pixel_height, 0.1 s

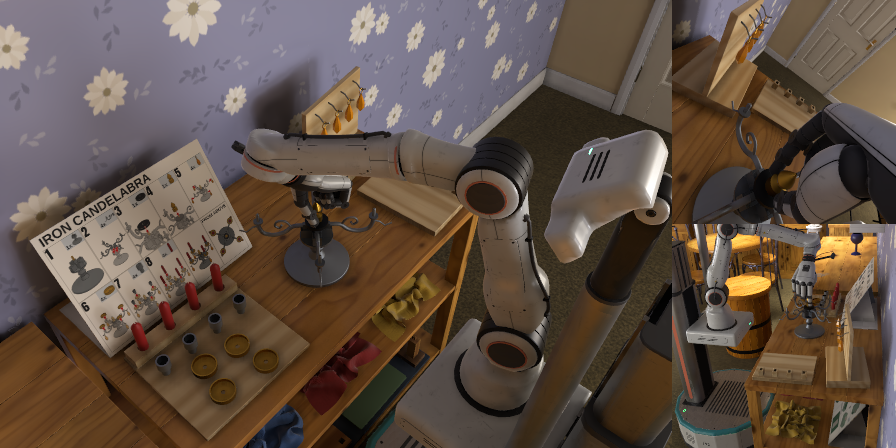R -30 981 981, 2 100 0, 70 -1 71, 4, tips 9 48 177, 33 84 178, 9 63 99, -14 58 88, -30 58 79. Base. Camera 1154, 1 72 69, 100 -1 0

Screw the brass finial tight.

R316211173500500500496t512506498i492495497m500500499r500500500l500500499
